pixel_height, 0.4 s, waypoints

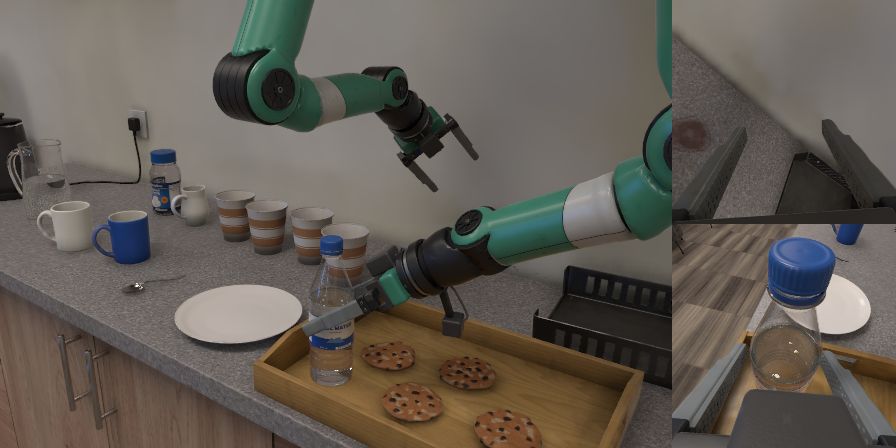R -8 364 703, -74 57 37, 45 0 90, 80. L 211 238 1019, 57 64 51, 75 -66 -2, 80. Base. Camera 472, 0 32 95, 100 0 0

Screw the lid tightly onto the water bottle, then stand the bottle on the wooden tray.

R356300135 L451169233 B500500500
